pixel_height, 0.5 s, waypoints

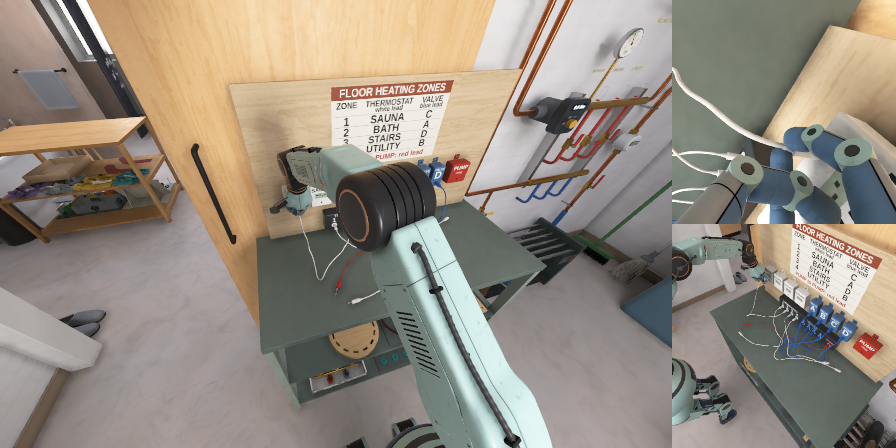R -131 498 621, -11 93 35, -26 -36 89, 15, tips 0 28 100, 10 3 146, -8 2 145. Base. Camera 685, 0 66 75, 100 0 0

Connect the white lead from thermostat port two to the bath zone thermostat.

R297210186500500500485t500500500i489497495m510497495 B500500500
